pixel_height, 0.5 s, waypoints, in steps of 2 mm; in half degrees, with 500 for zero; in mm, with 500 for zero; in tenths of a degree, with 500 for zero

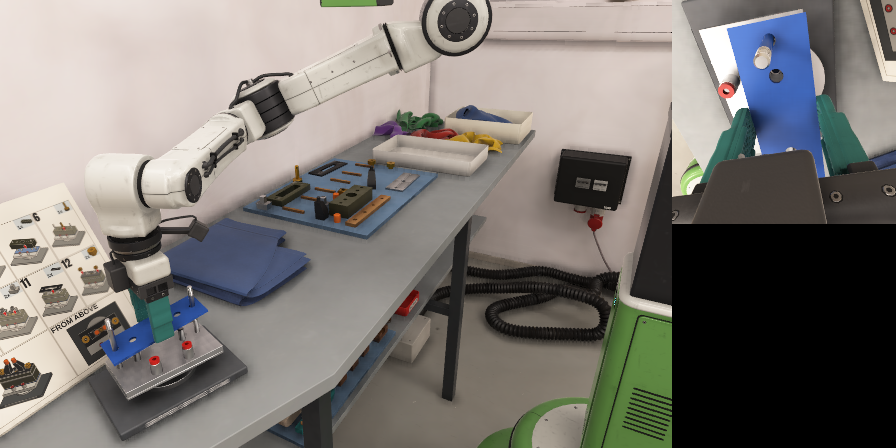R -287 441 611, 0 100 0, -66 -1 75, 55. Base. Camera 1397, -1 42 91, 100 3 0

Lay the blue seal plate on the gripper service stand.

R157342459500500500490 B500500500
